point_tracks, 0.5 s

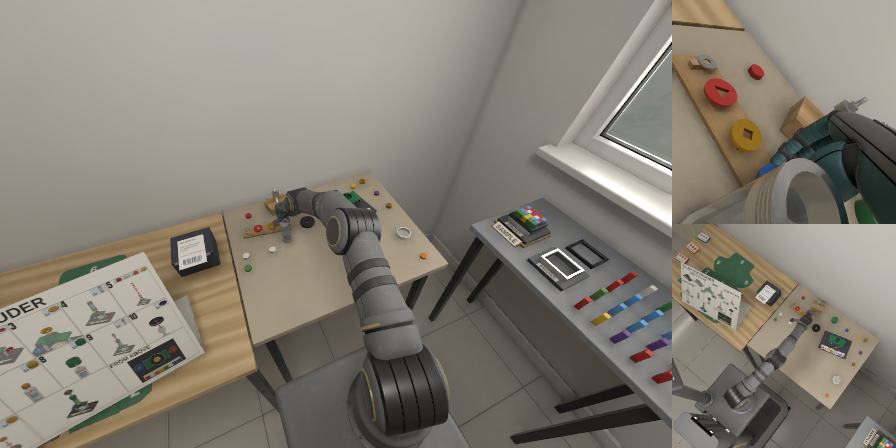R -185 -6 986, -4 67 74, -56 -63 53, 27, tips 12 17 105, 17 56 106, 4 56 106. Base. Camera 751, 0 -67 -74
0: (279.6, 196.5, 0.897)
1: (286.2, 225.5, 0.974)
2: (280.1, 217.2, 0.999)
3: (0.012, 0.017, 0.105)
4: (0.017, 0.056, 0.106)
5: (0.004, 0.056, 0.106)
base: (0.000, 0.000, 0.000)

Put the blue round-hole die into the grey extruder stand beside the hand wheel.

0: (301.7, 185.0, 0.882)
1: (305.6, 213.8, 0.964)
2: (300.9, 208.8, 0.979)
3: (0.014, 0.032, 0.102)
4: (0.018, 0.047, 0.104)
5: (0.004, 0.053, 0.104)
